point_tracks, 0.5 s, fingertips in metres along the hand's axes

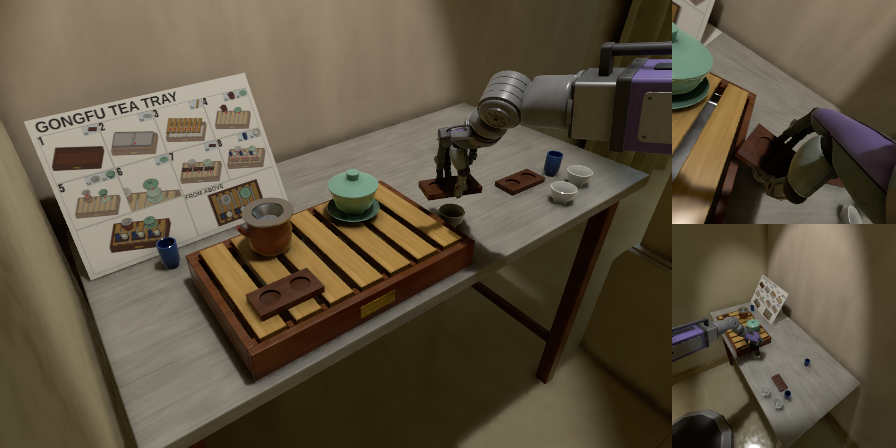R 220 -81 903, 3 81 58, -22 -56 80, 49, tips 15 13 122, 24 77 123, 6 77 123, -8 29 65, -17 31 56. Base. Camera 575, -3 -82 -58
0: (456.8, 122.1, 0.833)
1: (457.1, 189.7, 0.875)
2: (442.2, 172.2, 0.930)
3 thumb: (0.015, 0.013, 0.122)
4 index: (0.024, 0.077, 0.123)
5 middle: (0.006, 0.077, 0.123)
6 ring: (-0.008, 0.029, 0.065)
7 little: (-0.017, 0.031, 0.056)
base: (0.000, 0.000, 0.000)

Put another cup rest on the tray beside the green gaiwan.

0: (424.9, 146.8, 0.759)
1: (429.1, 216.1, 0.809)
2: (409.8, 201.7, 0.848)
3 thumb: (0.015, 0.029, 0.119)
4 index: (0.023, 0.068, 0.122)
5 middle: (0.006, 0.068, 0.121)
6 ring: (-0.008, 0.029, 0.064)
7 little: (-0.016, 0.030, 0.058)
